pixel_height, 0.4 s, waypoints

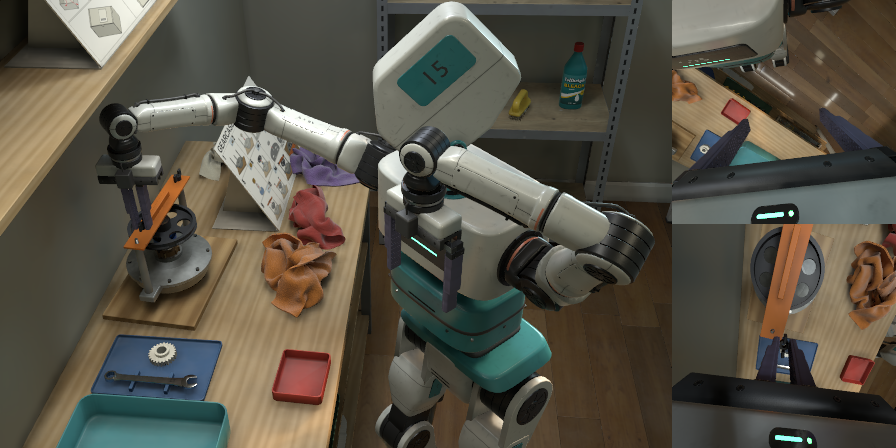R -477 1037 1390, 0 100 0, 100 0 -10, 17. L 107 883 990, 0 100 0, 60 0 -80, 128. Base. Camera 1330, -3 61 80, 100 4 0

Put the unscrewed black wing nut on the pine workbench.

R163240250499569499495 L420281447 B500500500
